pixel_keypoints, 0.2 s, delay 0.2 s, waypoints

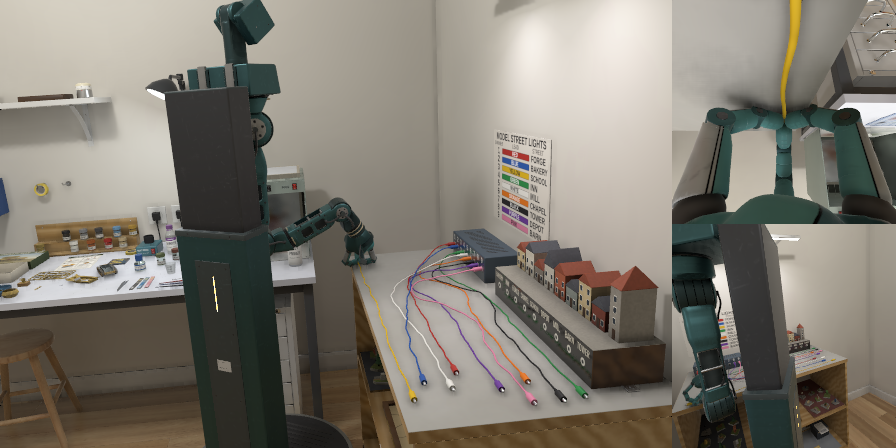R 74 128 1858, -1 65 76, -92 -30 25, 1, tips 0 -10 137, 9 5 137, -6 3 134. Base. Camera 572, -7 -97 -24

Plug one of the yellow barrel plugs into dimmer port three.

R524503494524538496522537494t500508494i489494491m505497497 B500500500
